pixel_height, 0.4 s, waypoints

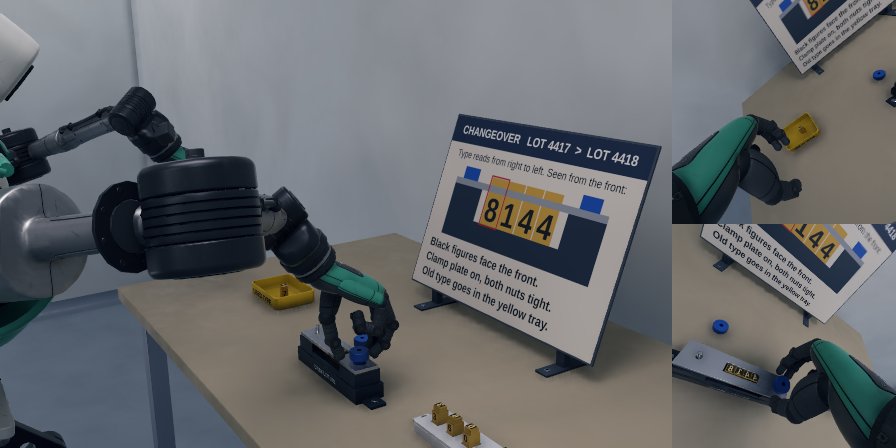R 11 444 981, 0 100 0, 95 0 32, 30, tips 15 24 124, 23 69 126, 7 70 126, -10 40 63, -22 40 57. L -227 346 1290, 0 100 -1, -87 0 -49, 51, tips 15 -14 124, 23 -80 126, 6 -79 125, -10 -40 66, -21 -39 59. Base. Camera 511, -1 27 96, 100 4 0

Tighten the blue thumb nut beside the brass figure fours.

R356347068501413499499t500499500i500500500m500499500r500500503l501500502 L207221165500500500501t500500500r500500500l500500499 B500500500
